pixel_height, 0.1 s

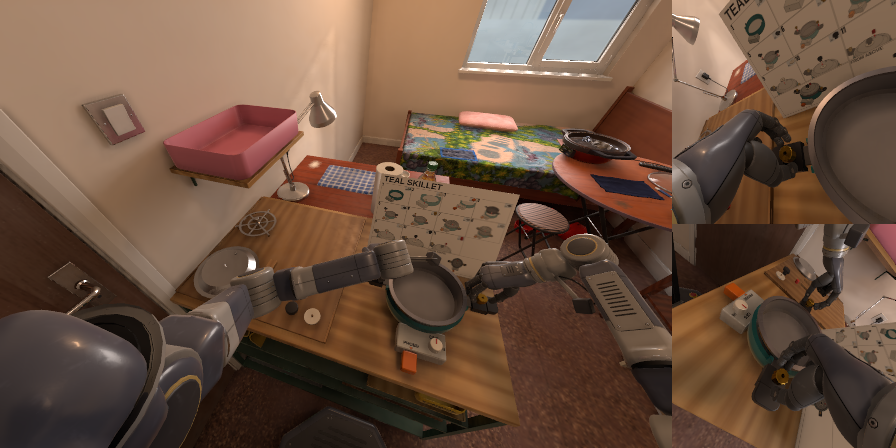R 400 570 299, 0 100 0, -97 0 25, 32, tips 15 23 125, 24 71 125, 7 70 126, -10 41 66, -21 39 60. L 130 570 386, 2 100 -1, 1 -1 -100, 32, tips 15 -23 125, 24 -70 125, 7 -71 126, -10 -41 66, -22 -39 59. Base. Camera 675, 0 69 72, 100 0 0

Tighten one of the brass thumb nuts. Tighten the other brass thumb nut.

R482297104500472500501t500500500m500500500r500500500l500500500 L378271104500471502499t500500500i500500500m500499500r500500500l500500500 B500500500
